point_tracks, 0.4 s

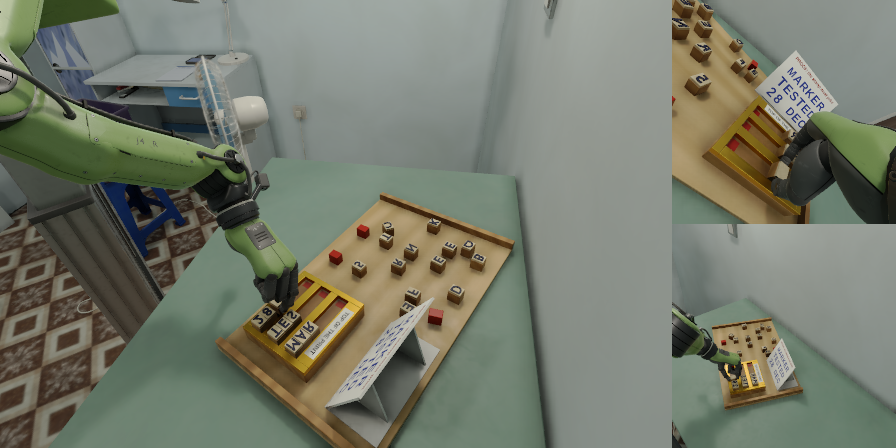R -97 124 617, -4 88 47, 75 33 -57, 7, tips 15 32 123, 16 64 125, 7 45 63, -11 44 55. Base. Camera 1361, -8 -76 -64
0: (272.3, 235.0, 0.561)
1: (269.8, 295.8, 0.625)
2: (280.9, 303.2, 0.609)
3: (0.015, 0.032, 0.123)
4: (0.016, 0.064, 0.125)
5: (0.007, 0.045, 0.063)
6: (-0.011, 0.044, 0.055)
base: (0.000, 0.000, 0.000)

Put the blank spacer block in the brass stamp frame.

0: (270.8, 239.2, 0.559)
1: (269.8, 300.7, 0.621)
2: (278.1, 306.3, 0.610)
3: (0.017, 0.046, 0.119)
4: (0.018, 0.048, 0.120)
5: (0.006, 0.045, 0.062)
